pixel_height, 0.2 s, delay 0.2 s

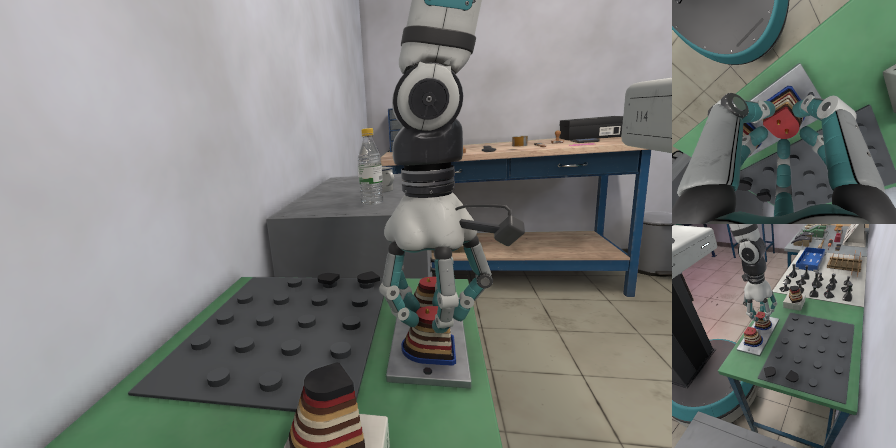R 99 239 448, 0 100 0, -97 0 23, 43, tips 0 -31 146, 29 -9 147, 17 24 146, -17 23 146, -28 -9 146. Base. Camera 303, -2 26 97, 100 9 0

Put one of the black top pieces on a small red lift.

R428284094500498500509t500496500i505499500m503505500r497505500l495499500 B500500500
